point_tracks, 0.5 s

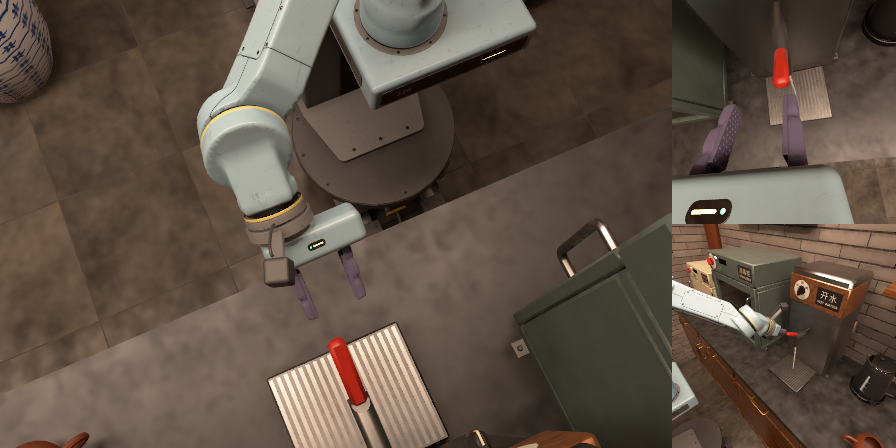R -23 86 742, 34 88 34, -92 39 -9, 44. Camera 1964, -1 -27 -96
0: (271.2, 203.5, 0.701)
1: (340.6, 291.5, 0.745)
2: (285.4, 315.7, 0.739)

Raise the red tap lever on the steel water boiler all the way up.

0: (288.9, 264.1, 0.734)
1: (348.8, 347.6, 0.777)
2: (306.2, 366.2, 0.772)
